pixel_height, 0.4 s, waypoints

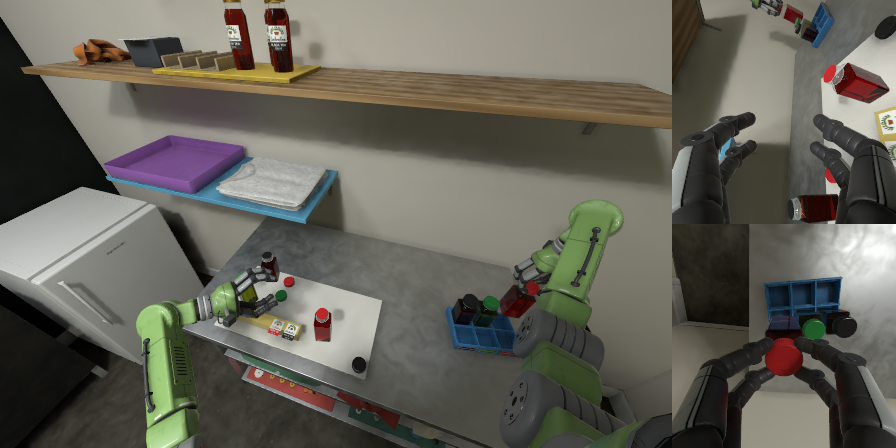R 556 591 423, -3 100 3, -98 -3 18, 21, tips 19 -18 145, 18 19 145, -18 18 145, -18 -18 146. L -186 587 412, 84 22 49, -5 94 -34, 64, tips 18 40 147, 18 -40 146, -18 -40 147, -18 40 147. Base. Camera 830, 0 65 76, 100 0 0

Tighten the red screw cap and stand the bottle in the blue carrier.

R521295190501500499485t499520491i504471486m504474488r504530485 L269288243500500500501i500500500m500500500r500501499 B500500500
